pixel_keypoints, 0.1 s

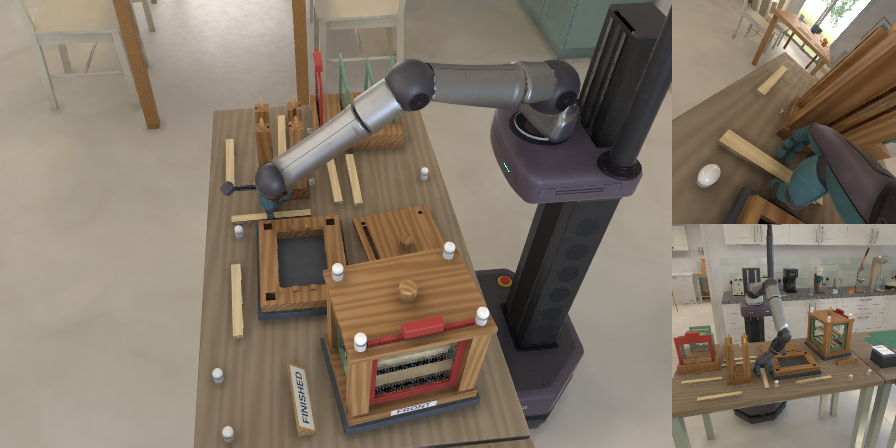R -163 -29 1523, 0 69 72, -11 -72 69, 32, tips 15 24 124, 23 70 125, 6 71 125, -10 40 66, -21 39 59. Base. Camera 1915, 0 -70 -72

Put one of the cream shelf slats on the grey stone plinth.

R431431503435496501434472504t500500500i500500500m500500500r500500499l500500500 B500500500
